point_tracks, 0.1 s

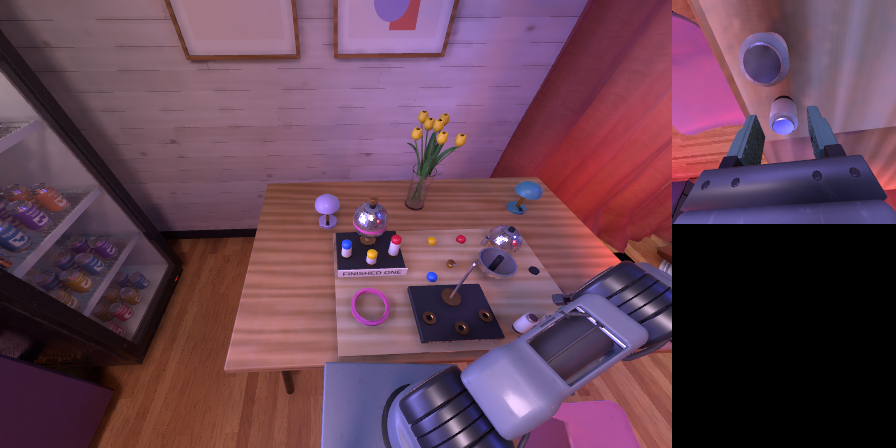R 689 276 719, -1 69 72, -4 -72 69, 54. Base. Camera 776, 0 -68 -73
0: (607.0, 299.1, 0.632)
1: (583.1, 331.7, 0.693)
2: (565.0, 306.3, 0.744)
base: (0.000, 0.000, 0.000)

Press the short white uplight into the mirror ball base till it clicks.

0: (602.1, 301.5, 0.643)
1: (579.0, 333.3, 0.704)
2: (561.5, 308.2, 0.755)
